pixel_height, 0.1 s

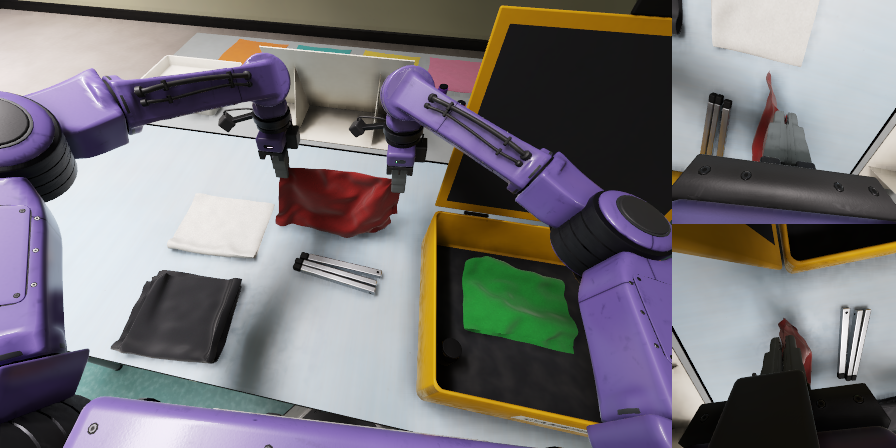R 136 477 446, 11 99 -3, -19 -1 -98, 6. L -120 477 489, 0 100 0, 13 0 99, 3. Base. Head 6 54. Camera 643, 0 81 58, 100 0 0

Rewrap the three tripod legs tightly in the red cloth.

R397185159501506500496 L282171159501500499501 B500500500
